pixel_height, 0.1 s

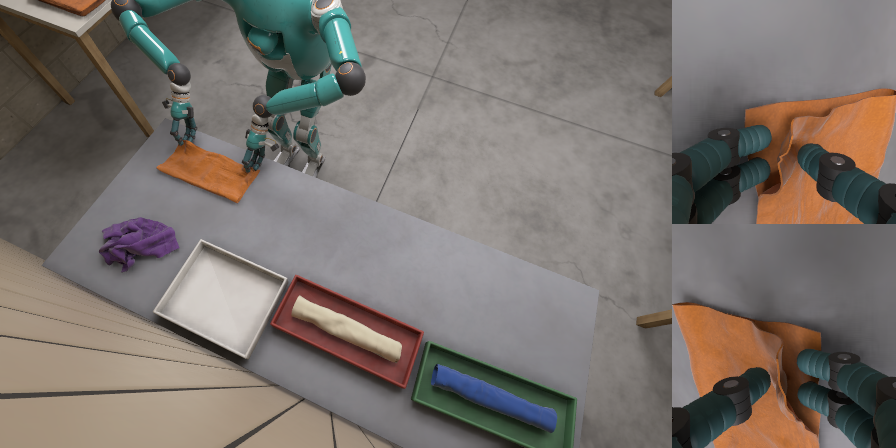R -548 1082 835, -14 83 -53, 36 55 76, 16, tips 0 -17 145, 12 16 146, -12 16 146. L -287 1088 723, -30 84 -45, -36 -54 -76, 16, tips 0 17 145, 12 -16 146, -12 -16 147. Base. Camera 1116, 2 91 42, 100 -2 0

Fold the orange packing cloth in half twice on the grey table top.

R183139033510500497501t500500500i500500500m500500500 L251166027509500495501t500500500i500500500m500500500
